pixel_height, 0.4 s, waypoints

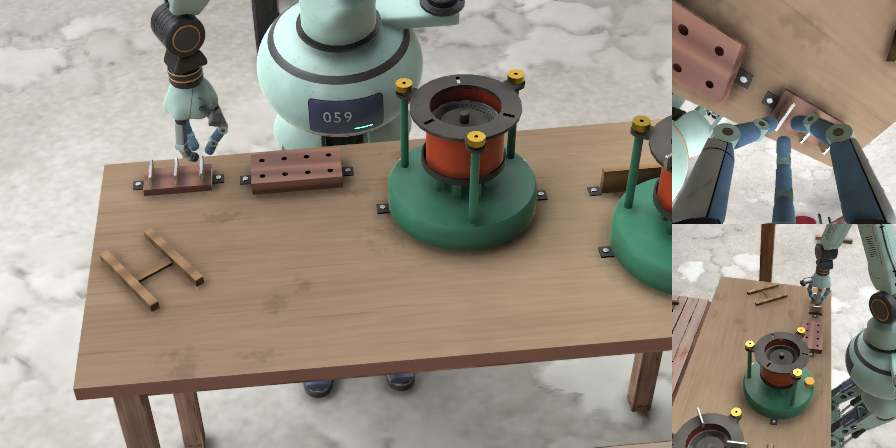R -309 1212 1612, 1 100 1, -100 1 -8, 19, tips 0 -18 147, 15 9 147, -15 9 147. Base. Camera 1289, -3 66 75, 100 5 0

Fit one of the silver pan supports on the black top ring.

R198150070500500501501t500500500i500500501m501501500 B500500500
